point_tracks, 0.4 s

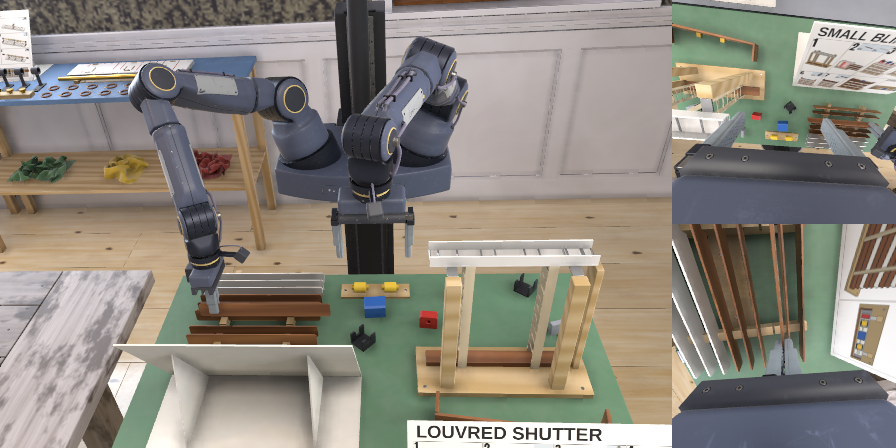R -277 188 1345, 6 87 49, -7 49 -87, 2. L 67 45 1051, 7 80 59, -100 2 10, 110. Base. Camera 1019, -7 -80 -59
0: (204.9, 261.6, 1.286)
1: (214.7, 302.8, 1.354)
2: (212.3, 308.7, 1.336)
10: (370.4, 192.1, 0.980)
11: (336.4, 248.8, 1.058)
12: (409.6, 247.9, 1.045)
base: (0.000, 0.000, 0.000)

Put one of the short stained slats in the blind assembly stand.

0: (230.5, 257.7, 1.286)
1: (235.0, 308.3, 1.321)
2: (232.7, 311.5, 1.301)
10: (370.5, 192.2, 0.980)
11: (336.3, 248.9, 1.057)
12: (409.5, 248.1, 1.045)
